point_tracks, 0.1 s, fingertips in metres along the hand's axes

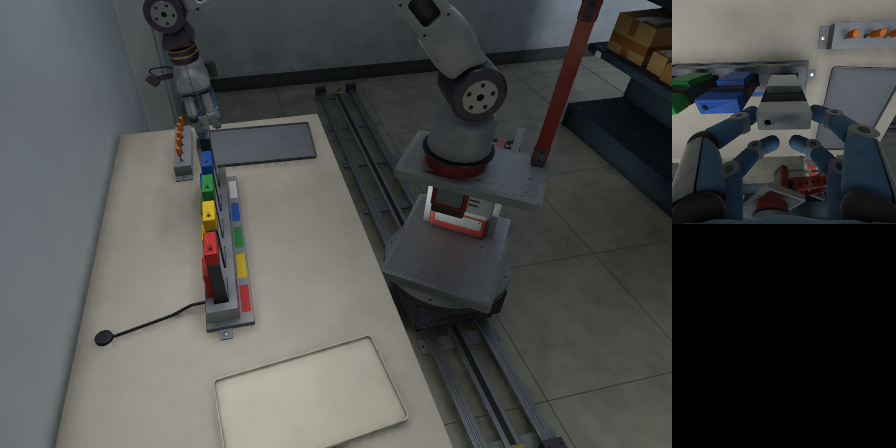R -284 -226 1065, 13 72 68, -22 -65 73, 52, tips 19 -34 147, 18 35 147, -18 13 142, -18 -13 142. Base. Camera 744, 0 -75 -66
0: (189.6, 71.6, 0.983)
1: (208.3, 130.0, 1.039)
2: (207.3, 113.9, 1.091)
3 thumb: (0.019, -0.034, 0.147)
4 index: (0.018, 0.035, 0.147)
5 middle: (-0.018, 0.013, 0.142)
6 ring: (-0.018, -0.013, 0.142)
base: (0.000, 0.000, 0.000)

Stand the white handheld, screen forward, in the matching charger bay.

0: (190.8, 74.8, 0.988)
1: (209.2, 131.0, 1.049)
2: (208.4, 118.3, 1.090)
3 thumb: (0.019, -0.012, 0.141)
4 index: (0.018, 0.003, 0.137)
5 middle: (-0.018, 0.005, 0.139)
6 ring: (-0.018, -0.005, 0.139)
